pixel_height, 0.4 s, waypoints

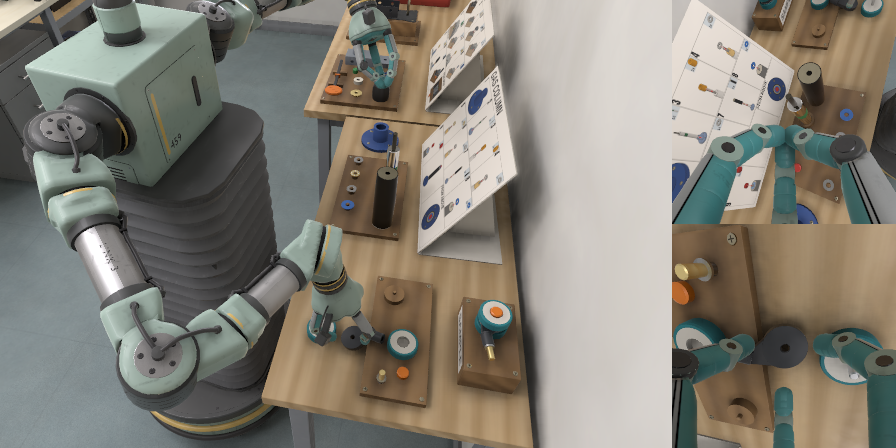R 34 788 476, 24 97 -2, -70 19 69, 58, tips 0 -37 146, 32 18 147, -32 18 147. L 110 525 932, 30 74 -59, -86 -6 -51, 0, tips 0 8 146, 6 -3 147, -7 -3 147. Base. Camera 836, 1 72 69, 100 -1 0

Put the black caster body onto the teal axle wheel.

R351334021500500500499t500500500i500500500m500500500 L383080311t500497499i495503498m504503498 B500500500
